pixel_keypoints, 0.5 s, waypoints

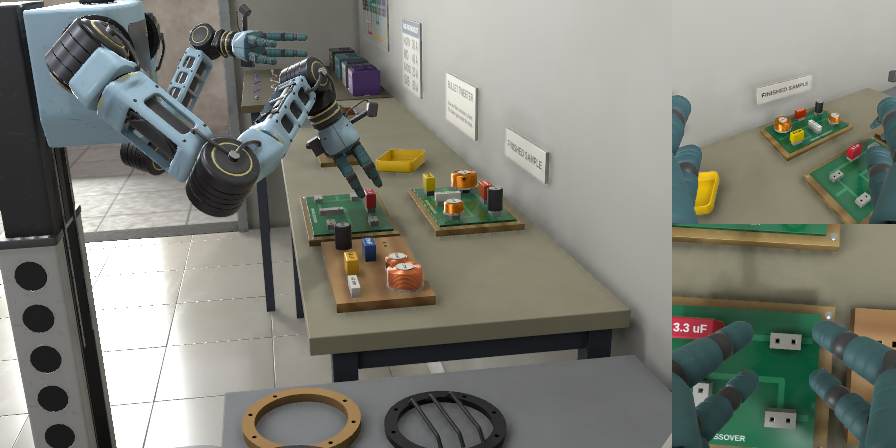R 54 -78 1449, 49 79 35, 18 31 -94, 36, tips 19 -26 130, 19 25 130, -19 25 130, -19 -26 130. L -110 -393 1751, 88 17 -43, -47 31 -83, 112, tips 19 66 131, 19 -66 131, -19 -66 131, -19 66 131. Base. Camera 483, -5 -95 -31

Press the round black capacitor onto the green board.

R481383420509463428518477423t500499500i500502501m500502501r500498501 L406232500435244500465233500 B500500500
